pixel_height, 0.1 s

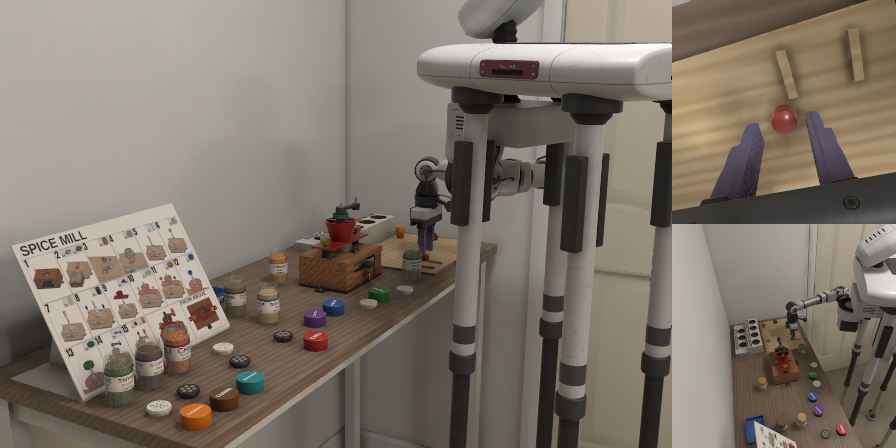R 250 576 2134, 0 100 0, -53 0 -85, 36. Base. Camera 620, 0 23 97, 100 0 0

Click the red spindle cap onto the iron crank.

R425253028
